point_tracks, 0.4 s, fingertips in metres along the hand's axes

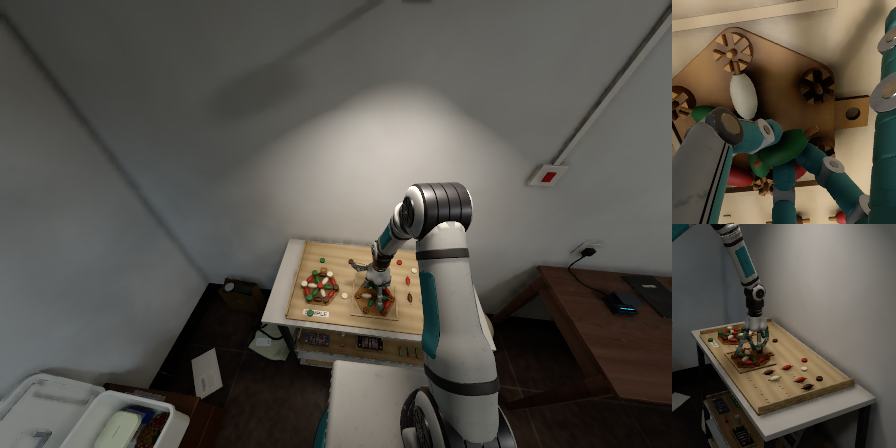R 171 270 976, 1 71 71, 93 -27 26, 18, tips 0 -16 145, 100 -33 140, 9 14 145, -10 14 145, -94 -30 144. Base. Camera 953, 0 -70 -71
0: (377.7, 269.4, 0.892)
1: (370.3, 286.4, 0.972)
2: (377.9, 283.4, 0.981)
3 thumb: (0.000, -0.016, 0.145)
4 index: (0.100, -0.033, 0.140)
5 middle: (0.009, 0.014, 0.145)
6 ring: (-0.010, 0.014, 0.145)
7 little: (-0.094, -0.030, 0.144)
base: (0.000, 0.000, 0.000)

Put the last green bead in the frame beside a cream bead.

0: (373.4, 269.9, 0.897)
1: (367.7, 286.0, 0.979)
2: (372.3, 284.1, 0.985)
3 thumb: (0.000, -0.008, 0.141)
4 index: (0.101, -0.032, 0.139)
5 middle: (0.006, 0.008, 0.141)
6 ring: (-0.007, 0.008, 0.142)
7 little: (-0.100, -0.032, 0.140)
